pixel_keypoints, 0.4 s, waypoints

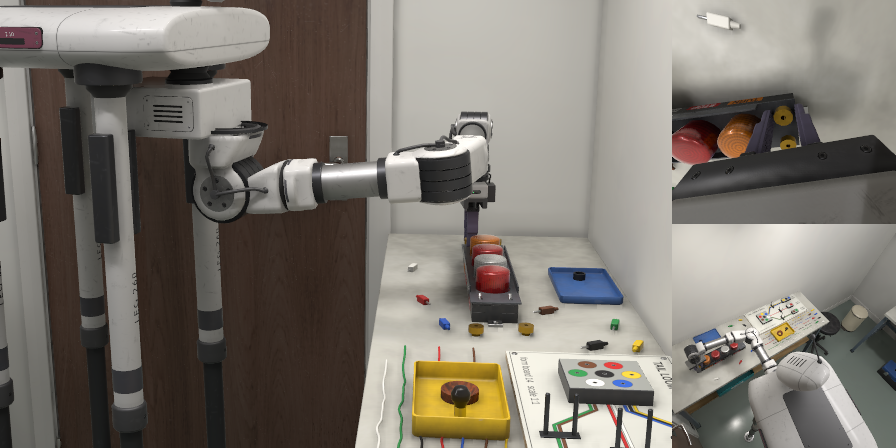R 273 29 1876, 0 97 23, 1 -23 97, 30. Base. Camera 1389, 0 -97 -24

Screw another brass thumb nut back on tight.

R634433500641522506624517494
